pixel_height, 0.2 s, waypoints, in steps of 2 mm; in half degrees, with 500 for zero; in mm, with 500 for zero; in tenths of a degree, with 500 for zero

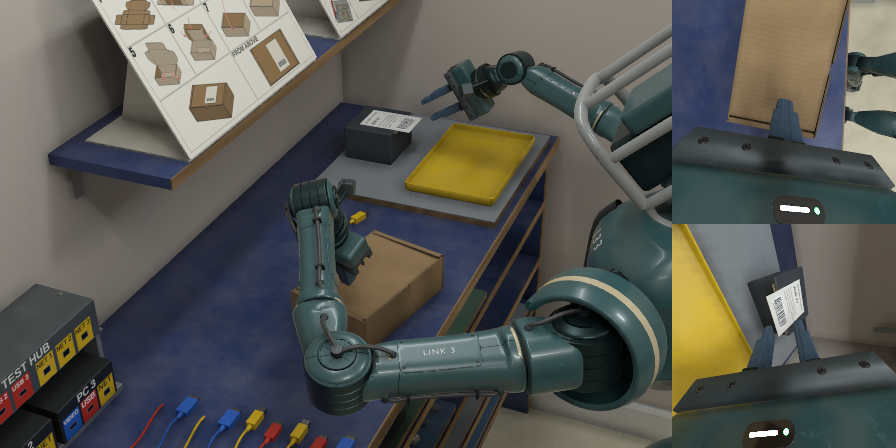R 166 893 1929, -75 55 36, -49 -84 24, 29. L -20 919 1352, 20 90 39, 79 9 -61, 0. Base. Camera 1851, -2 52 85, 100 4 0

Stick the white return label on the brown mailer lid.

R417120461506500513500 L346275466500500500500 B500500500
